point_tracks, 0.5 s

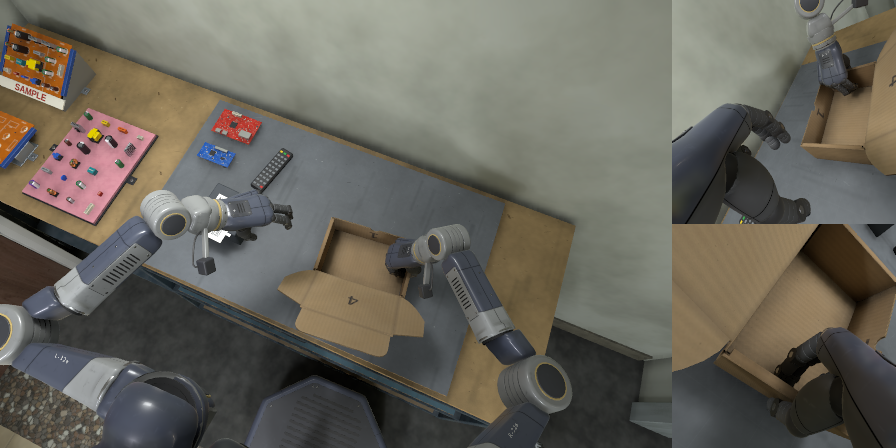R 176 124 1084, 28 44 85, -92 -15 37, 5, tips 16 33 124, 23 53 124, 9 54 122, -11 44 56, -22 42 51. L -141 12 909, 19 28 94, -92 39 6, 63, tips 15 -8 124, 23 -85 126, 7 -86 125, -10 -40 66, -21 -39 60. Base. Camera 1949, 0 -38 -93
0: (397.4, 253.9, 0.981)
1: (409.4, 272.8, 1.079)
2: (399.9, 270.9, 1.088)
3: (0.016, 0.033, 0.124)
4: (0.023, 0.053, 0.124)
5: (0.009, 0.054, 0.122)
6: (-0.011, 0.044, 0.056)
7: (-0.022, 0.042, 0.051)
10: (247.2, 210.8, 0.796)
11: (251.0, 236.1, 0.911)
12: (286.3, 220.7, 0.906)
13: (0.015, -0.008, 0.124)
14: (0.023, -0.085, 0.126)
15: (0.007, -0.086, 0.125)
16: (-0.010, -0.040, 0.066)
17: (-0.021, -0.039, 0.060)
base: (0.000, 0.000, 0.000)

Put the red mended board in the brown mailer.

0: (397.5, 254.5, 0.984)
1: (408.7, 273.3, 1.082)
2: (400.9, 271.8, 1.090)
3: (0.021, 0.066, 0.109)
4: (0.021, 0.041, 0.118)
5: (0.005, 0.040, 0.114)
6: (-0.010, 0.043, 0.055)
7: (-0.021, 0.042, 0.051)
10: (235.2, 201.6, 0.795)
11: (243.8, 228.6, 0.911)
12: (276.8, 208.4, 0.906)
15: (0.006, -0.086, 0.126)
base: (0.000, 0.000, 0.001)
